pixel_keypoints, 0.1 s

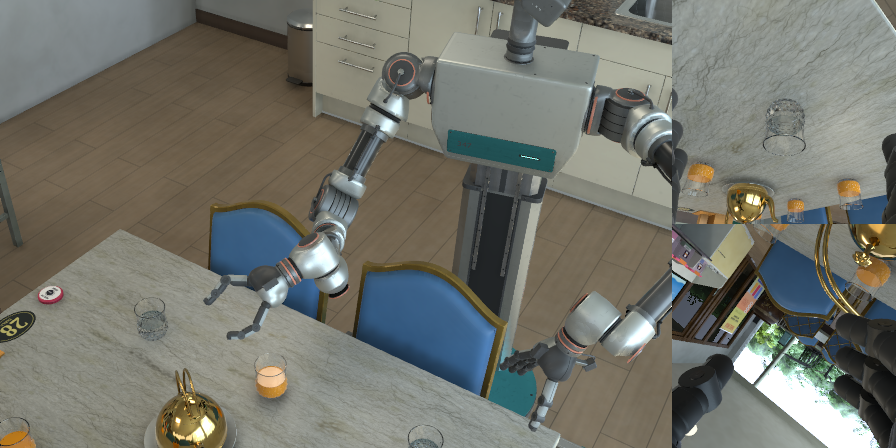R -233 190 1720, -82 55 -15, 55 83 -2, 67, tips 0 -43 145, 23 41 146, 0 42 147, -23 41 147. L 383 345 1699, -45 74 51, 10 61 -79, 126, tips 0 76 145, 23 -74 147, 0 -74 147, -23 -74 147. Base. Camera 1490, 2 -80 -61

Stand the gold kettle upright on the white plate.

R435589500374609500398665500t500499500i500500500m500500500r500500500 B500500500
